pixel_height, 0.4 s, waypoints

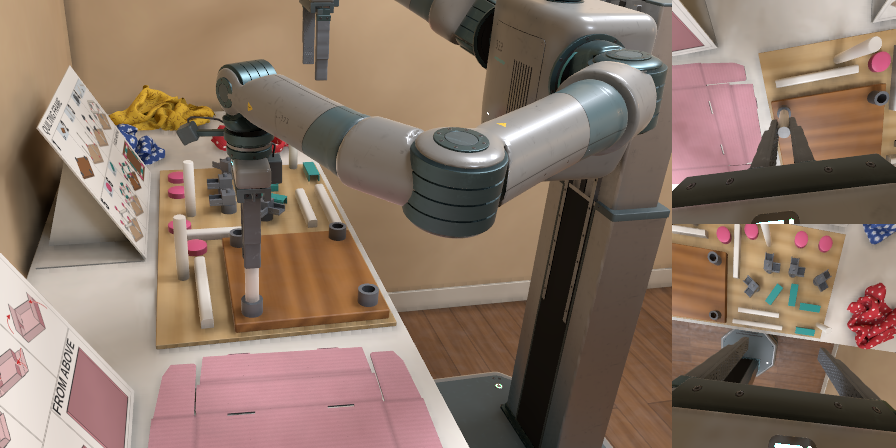R -32 344 1426, 0 100 0, -22 0 98, 128. L -109 509 900, 0 100 0, -20 0 98, 20. Base. Camera 640, 2 45 89, 100 -4 0

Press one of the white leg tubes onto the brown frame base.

R314065296500500500500 L251261118500500500480 B500500500
